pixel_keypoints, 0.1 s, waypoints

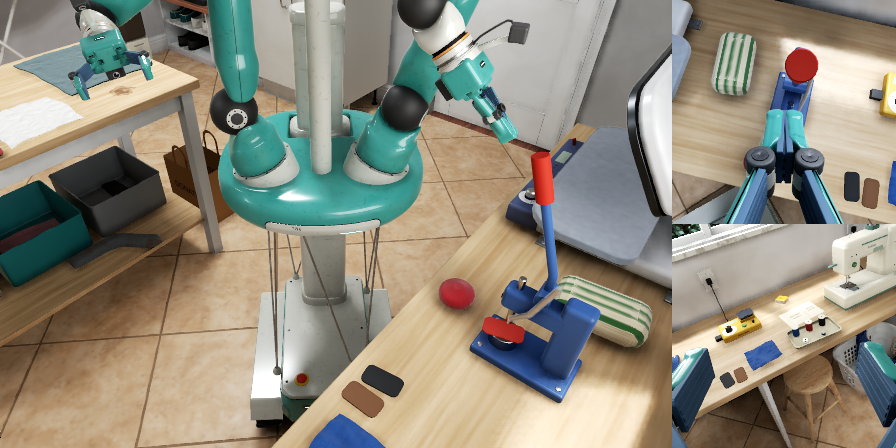R -369 -234 837, 42 70 -58, -90 37 -21, 96. L 265 -144 781, 60 77 22, -47 56 -68, 0. Camera 858, 0 -77 -64

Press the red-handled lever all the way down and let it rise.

R270238500 L640261472680363479682354480
